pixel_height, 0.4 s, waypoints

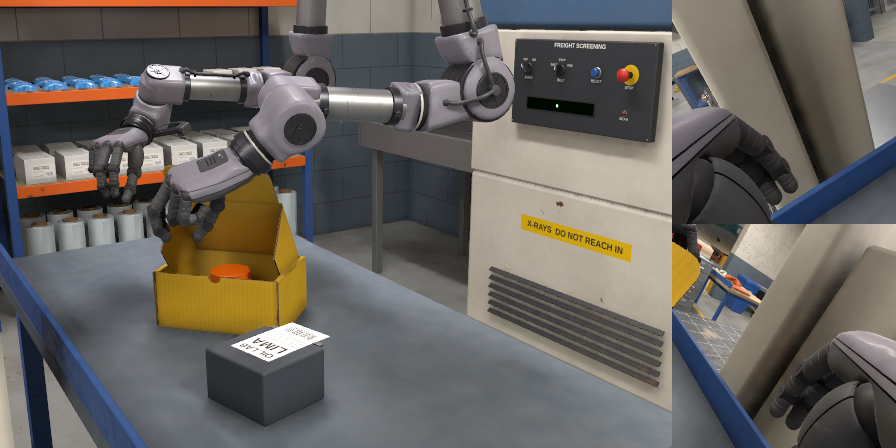R -388 302 1366, -4 89 -46, -31 -45 -84, 30, tips 15 24 124, 22 69 125, 5 69 126, -11 40 66, -27 38 59. L -215 287 1055, -30 93 18, 90 22 38, 31, tips 15 -24 124, 22 -70 125, 5 -70 126, -11 -40 66, -27 -38 59. Base. Camera 505, 0 26 97, 100 1 0

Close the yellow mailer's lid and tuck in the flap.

R134191197493496503513t500492500i501508500m500508500r500500500l500500500 L188220227520492493500t500500500i500500500m500500500r500500500l500500500 B500500500
